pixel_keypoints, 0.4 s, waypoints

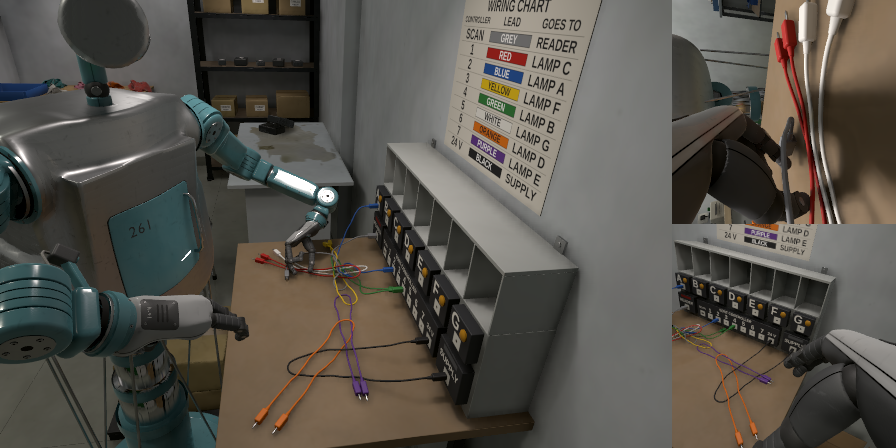R -192 151 561, -9 52 85, 97 -15 19, 96, tips 15 -12 123, 21 106 124, 4 106 125. L -98 131 1201, 17 96 -22, 96 -11 26, 17, tips 16 -24 125, 15 -70 125, 7 -43 74. Base. Camera 692, 3 -89 -46

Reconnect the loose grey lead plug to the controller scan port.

R336618500t500500500 L450497497460555484450556487t500500500i500501500m500500500 B500500500
